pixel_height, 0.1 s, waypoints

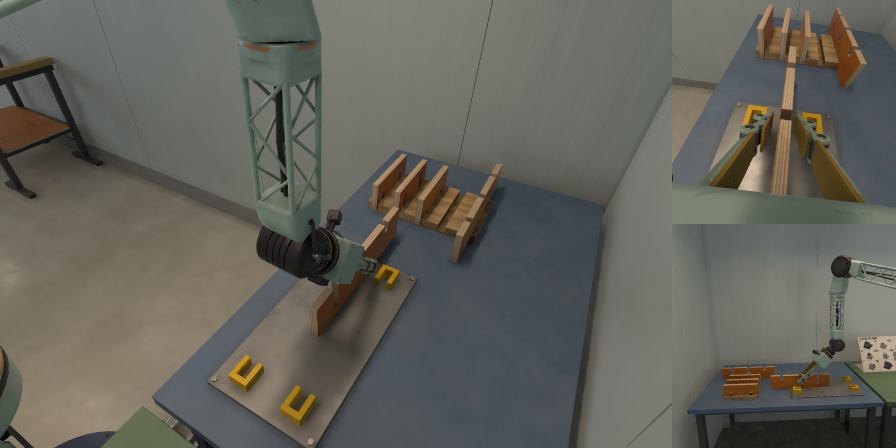R 51 674 687, 37 70 61, 85 0 -52, 43. Base. Camera 743, 0 63 78, 100 1 0

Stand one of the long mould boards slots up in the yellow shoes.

R359261069500500500500 B499500500
